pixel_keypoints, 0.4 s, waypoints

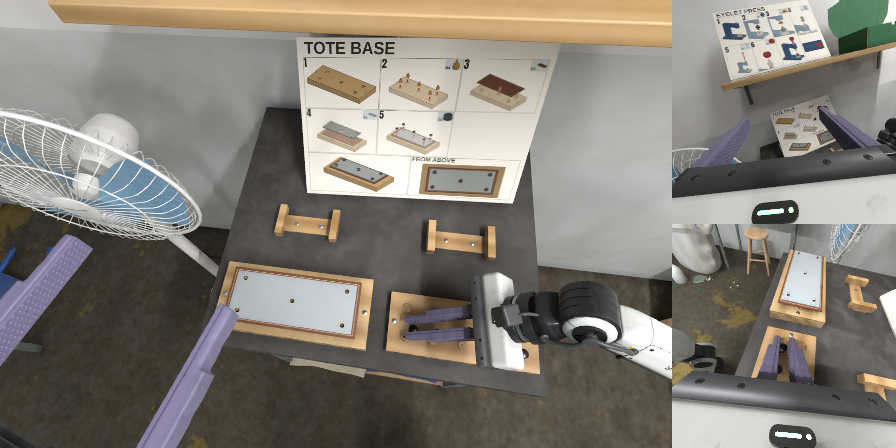R 134 177 633, -68 26 68, 6 -91 42, 15. L -148 49 285, 39 -82 42, 92 36 -16, 128. Base. Camera 691, -8 -42 -90

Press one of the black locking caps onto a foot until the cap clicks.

R644643486577661493578643484 L190844498 B500500500
